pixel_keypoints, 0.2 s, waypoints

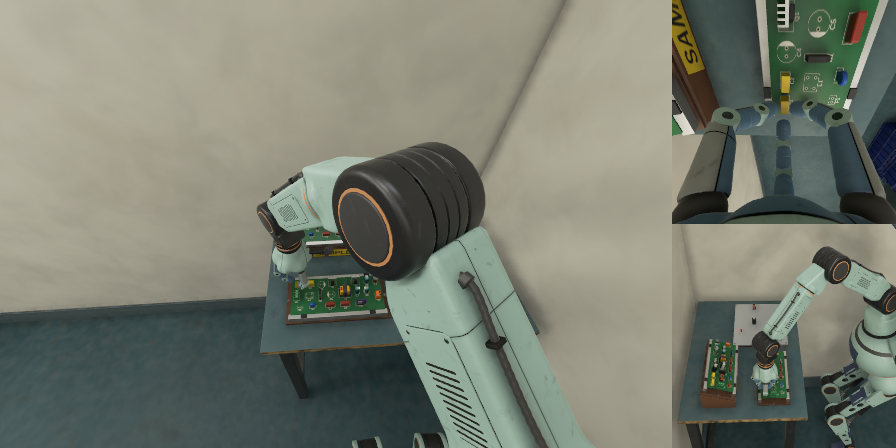R -104 148 728, 3 67 74, -44 67 -60, 17, tips 0 -17 146, 14 8 146, -14 8 146. Base. Camera 685, 0 -69 -73

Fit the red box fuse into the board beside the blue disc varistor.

R465530495475561499467581492t500499501i501501501m499501501 B500500500
